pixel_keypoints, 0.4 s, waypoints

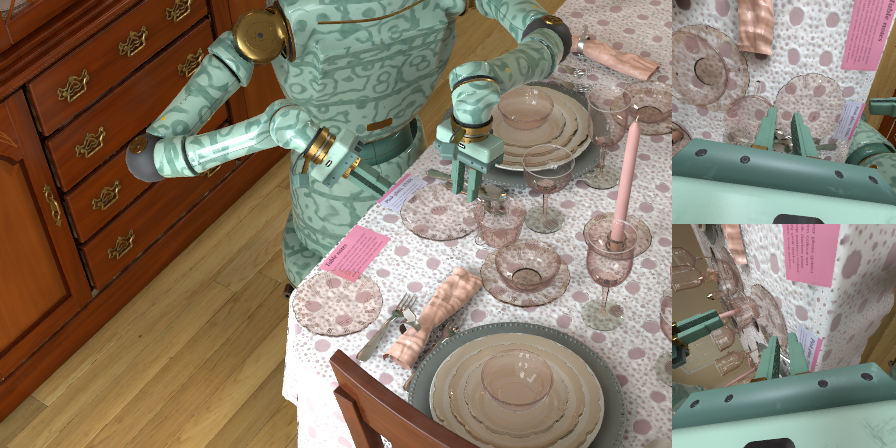R 83 -67 2024, 82 55 13, -46 50 73, 13. L 225 -59 1910, 0 78 63, -72 -43 54, 22. Camera 1400, -8 -72 -69

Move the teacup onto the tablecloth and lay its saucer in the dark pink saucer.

R490391500548438500539452500 L645408491631483492650498492
